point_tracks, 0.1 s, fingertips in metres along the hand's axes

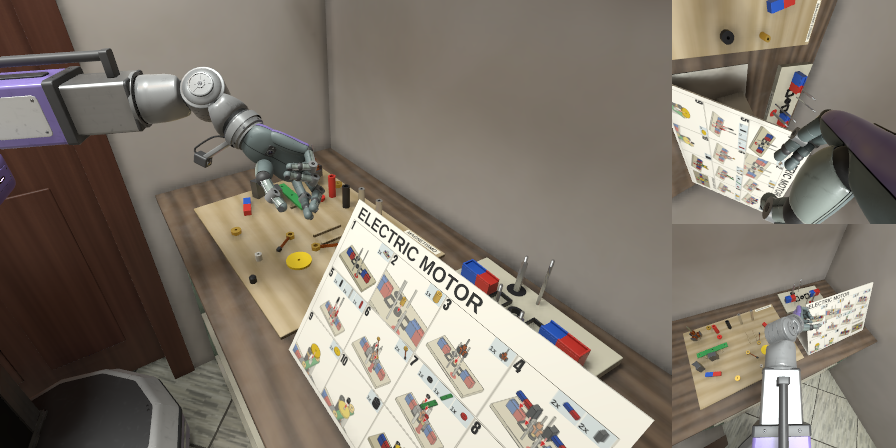R -58 -26 589, 32 77 -55, 78 11 62, 35, tips 15 21 122, 23 72 123, 6 71 123, -9 31 79, -18 32 71. Base. Camera 584, -3 -82 -57
0: (276.1, 151.3, 0.655)
1: (279.6, 202.6, 0.572)
2: (310.9, 207.8, 0.606)
3 thumb: (0.015, 0.021, 0.122)
4 index: (0.023, 0.072, 0.123)
5 middle: (0.006, 0.071, 0.123)
6 ring: (-0.009, 0.031, 0.079)
7 little: (-0.018, 0.032, 0.071)
base: (0.000, 0.000, 0.000)

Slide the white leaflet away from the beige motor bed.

0: (279.6, 181.6, 0.700)
1: (288.8, 230.3, 0.616)
2: (312.6, 233.4, 0.645)
3 thumb: (0.016, 0.025, 0.121)
4 index: (0.023, 0.067, 0.123)
5 middle: (0.006, 0.067, 0.122)
6 ring: (-0.008, 0.031, 0.078)
